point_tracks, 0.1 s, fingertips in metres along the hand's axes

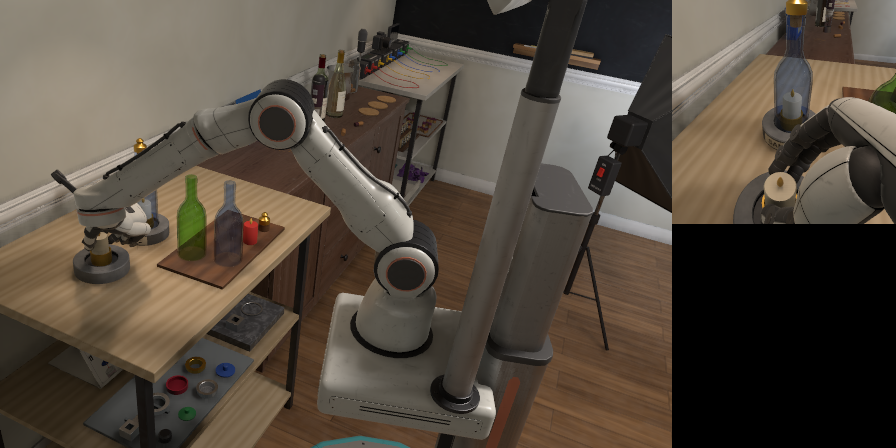R -560 35 1394, -58 55 60, 44 -41 80, 32, tips 21 38 176, 34 90 178, 9 93 178, -15 61 80, -31 59 73. Base. Camera 864, 11 -86 -49
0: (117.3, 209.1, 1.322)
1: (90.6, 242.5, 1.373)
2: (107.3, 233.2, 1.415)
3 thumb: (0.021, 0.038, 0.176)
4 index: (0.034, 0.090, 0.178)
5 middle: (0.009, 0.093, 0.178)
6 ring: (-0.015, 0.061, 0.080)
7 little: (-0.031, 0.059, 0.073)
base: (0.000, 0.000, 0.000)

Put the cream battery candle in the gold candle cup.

0: (117.3, 209.4, 1.323)
1: (93.2, 241.5, 1.380)
2: (105.0, 234.9, 1.409)
3 thumb: (0.022, 0.043, 0.175)
4 index: (0.033, 0.087, 0.177)
5 middle: (0.009, 0.090, 0.177)
6 ring: (-0.015, 0.061, 0.079)
7 little: (-0.030, 0.059, 0.073)
